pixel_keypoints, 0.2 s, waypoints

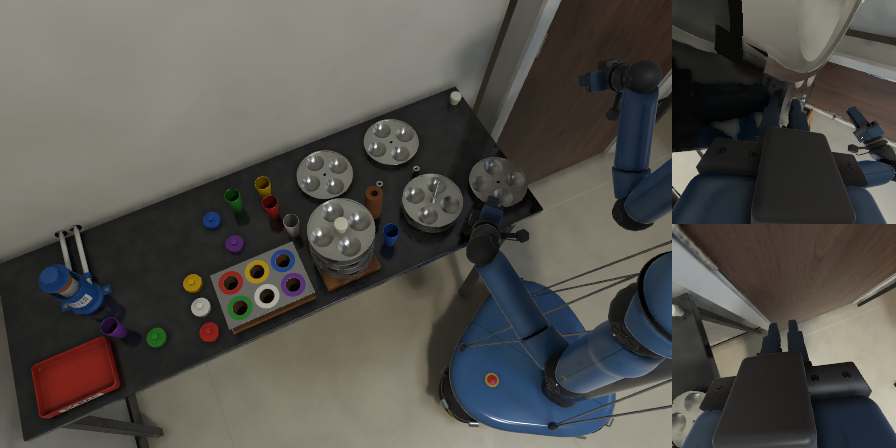R 682 -391 1351, -7 -25 97, 98 -21 1, 14. L 421 -53 1353, 34 -52 79, 16 -79 -59, 18. Base. Camera 1234, -3 -43 -90

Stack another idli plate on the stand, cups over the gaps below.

R775282501743286500755282500 L649503502654464505652474498 B500500500
